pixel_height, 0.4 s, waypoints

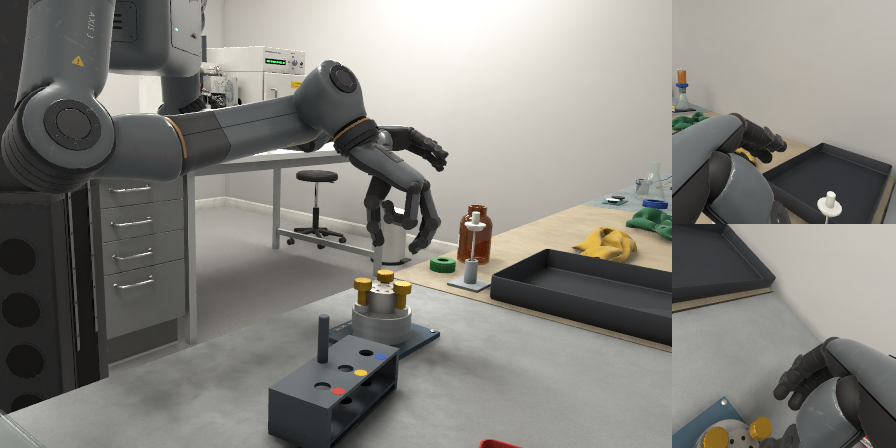R 93 185 773, 0 100 0, 92 0 -38, 38, tips 17 20 124, 26 74 125, 6 74 125, -13 40 67. L 163 122 1129, 45 64 -62, -89 32 -32, 96, tips 17 13 122, 29 -106 123, 6 -107 125, -18 -107 121. Base. Camera 337, 1 21 98, 100 -4 0

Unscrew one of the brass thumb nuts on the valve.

R399248138500548500483t500503500i500497500m500497500r500501500 L415165216 B500500500
